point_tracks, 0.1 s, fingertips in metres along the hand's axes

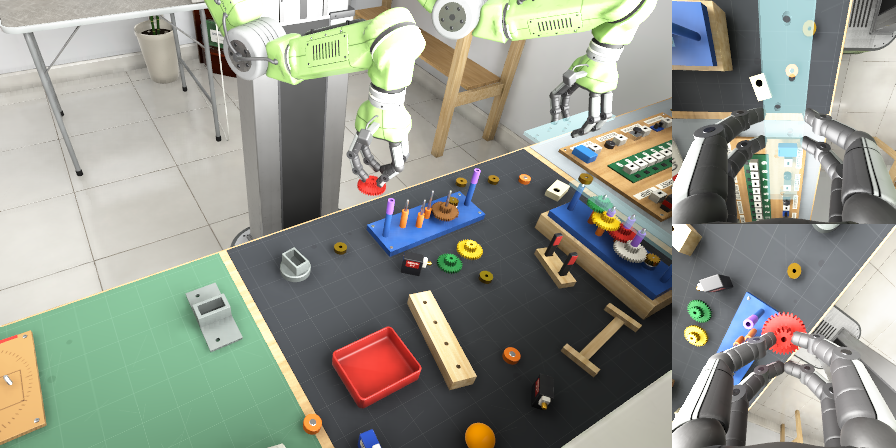R 76 -96 916, -5 73 69, -90 -33 28, 14, tips 19 -14 146, 18 15 146, -18 7 143, -18 -7 143. L 507 -216 1054, -6 73 68, -49 -62 61, 38, tips 19 27 146, 18 -27 146, -18 -27 145, -18 27 145. Base. Camera 688, 6 -72 -69
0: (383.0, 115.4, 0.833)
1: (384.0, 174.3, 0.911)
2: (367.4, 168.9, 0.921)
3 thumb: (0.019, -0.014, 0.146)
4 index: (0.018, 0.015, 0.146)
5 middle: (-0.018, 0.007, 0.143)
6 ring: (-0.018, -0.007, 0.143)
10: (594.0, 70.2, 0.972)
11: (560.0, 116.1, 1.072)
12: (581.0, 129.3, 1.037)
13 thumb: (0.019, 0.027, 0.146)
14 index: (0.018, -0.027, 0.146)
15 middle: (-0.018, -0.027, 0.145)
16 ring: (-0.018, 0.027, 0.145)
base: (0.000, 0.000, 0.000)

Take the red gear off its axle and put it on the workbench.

0: (357.7, 129.1, 0.841)
1: (356.9, 185.3, 0.920)
2: (347.2, 182.0, 0.926)
3 thumb: (0.019, -0.007, 0.143)
4 index: (0.018, 0.003, 0.142)
5 middle: (-0.018, 0.005, 0.142)
6 ring: (-0.018, -0.005, 0.142)
10: (594.0, 70.1, 0.972)
11: (562.8, 117.6, 1.067)
12: (578.4, 127.4, 1.041)
13 thumb: (0.019, 0.005, 0.139)
14 index: (0.018, 0.007, 0.131)
15 middle: (-0.018, 0.008, 0.130)
16 ring: (-0.018, -0.007, 0.132)
